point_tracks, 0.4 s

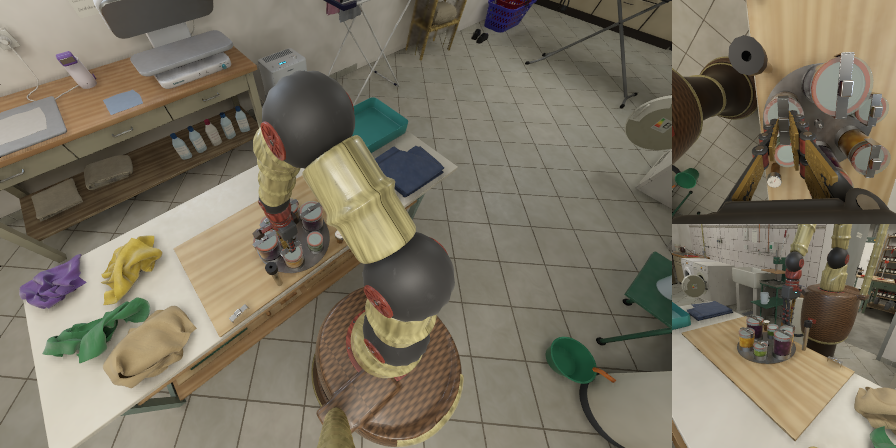R -166 78 941, 0 52 85, -62 -67 41, 17. Camera 1003, 0 -52 -85
0: (283.3, 227.7, 0.838)
1: (291.7, 248.3, 0.933)
2: (286.1, 241.1, 0.948)

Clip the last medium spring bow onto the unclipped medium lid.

0: (283.5, 228.0, 0.840)
1: (291.3, 247.7, 0.937)
2: (287.0, 242.2, 0.948)
